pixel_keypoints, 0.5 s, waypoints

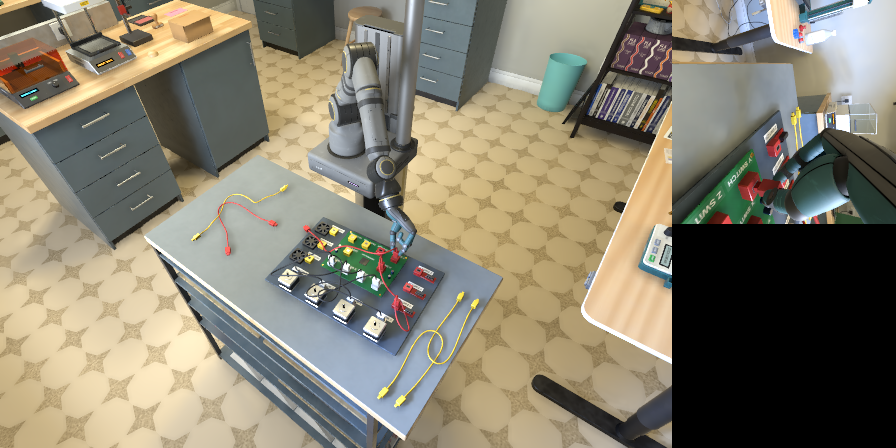R 163 70 1079, -27 92 30, 84 37 -39, 2, tips 13 29 105, 13 50 106, 6 38 52. Base. Camera 1758, -5 -68 -73

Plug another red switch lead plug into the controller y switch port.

R574476502557537500563540503t502520492i504480491m500500500 B500500500
